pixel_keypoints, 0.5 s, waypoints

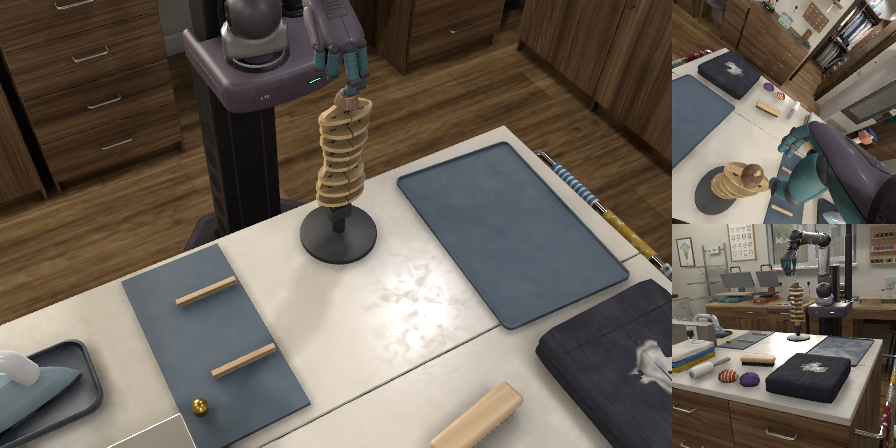R 10 -222 1083, -4 64 77, 43 70 -57, 39, tips 15 21 124, 23 75 125, 6 75 125, -10 40 66, -21 40 59. Base. Camera 1950, 1 -66 -75

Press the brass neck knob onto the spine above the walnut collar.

R442367483445432489447479482t500498500i500498500m500498500r500500501l500500500
